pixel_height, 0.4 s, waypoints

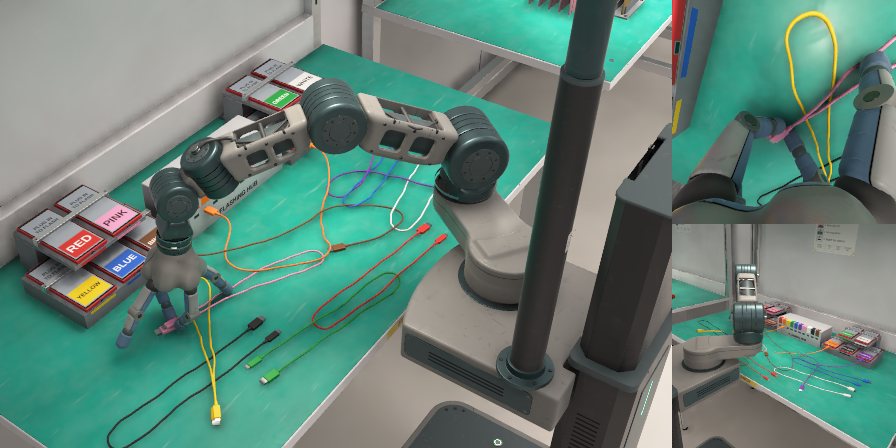R -290 1181 1146, -10 99 -10, 70 0 -72, 5, tips 0 -11 156, 117 0 143, 0 13 157, -108 0 150. Base. Camera 1201, 0 64 77, 100 0 0

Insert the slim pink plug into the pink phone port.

R171291061499534502495t500526481i488500509m500461467r510500505 B500500500
